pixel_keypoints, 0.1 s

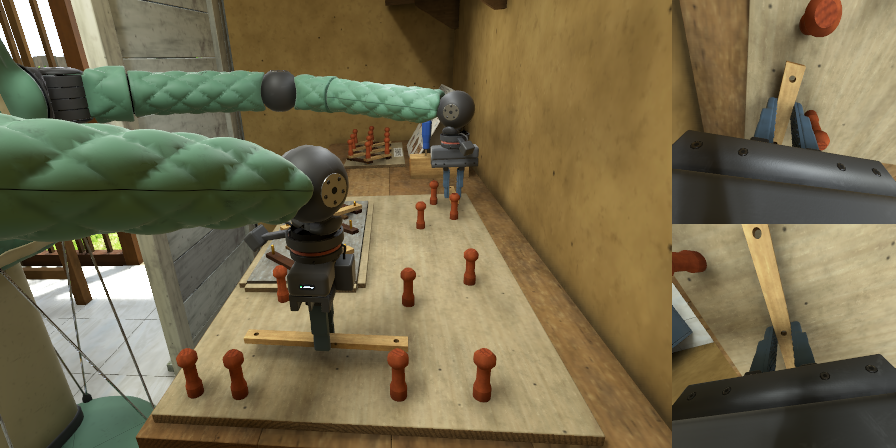R -16 147 537, 7 93 37, 16 -38 91, 19. L 302 -81 1042, 7 93 37, -99 1 17, 19. Camera 387, -7 -92 -37

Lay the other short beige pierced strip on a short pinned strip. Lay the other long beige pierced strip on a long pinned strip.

R476488522483616537485604504 L613357483607428483615428485
